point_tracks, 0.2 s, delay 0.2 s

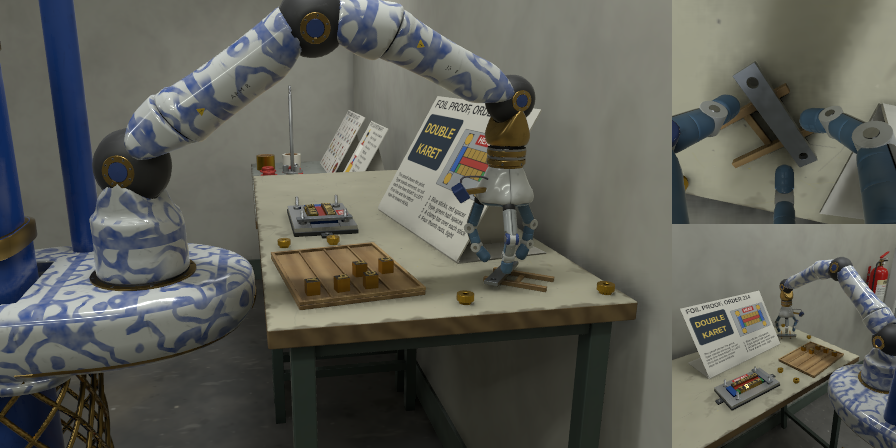R 269 51 1003, 1 97 26, 3 -26 96, 62, tips 0 -47 146, 20 12 147, -40 24 147. Base. Camera 359, -2 -96 -26
0: (503.4, 182.5, 0.972)
1: (504.7, 262.5, 0.964)
2: (493.2, 246.9, 1.043)
3: (0.000, -0.047, 0.146)
4: (0.020, 0.012, 0.147)
5: (-0.040, 0.024, 0.147)
base: (0.000, 0.000, 0.000)

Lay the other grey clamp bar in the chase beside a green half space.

0: (504.1, 189.4, 0.976)
1: (505.3, 269.2, 0.968)
2: (493.9, 253.2, 1.047)
4: (0.020, 0.011, 0.147)
